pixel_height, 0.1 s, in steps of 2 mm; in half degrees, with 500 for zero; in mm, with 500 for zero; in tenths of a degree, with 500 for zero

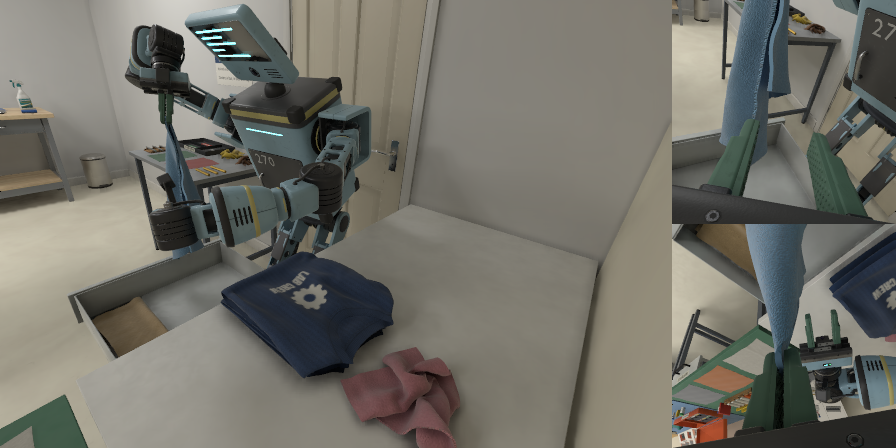R -439 124 863, 8 86 -50, 95 8 29, 3. L -342 320 708, -28 27 92, 96 0 29, 40. Base. Camera 1353, 2 43 90, 100 -4 0

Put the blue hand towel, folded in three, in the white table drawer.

R167118614500492500499 L189210517499504499500
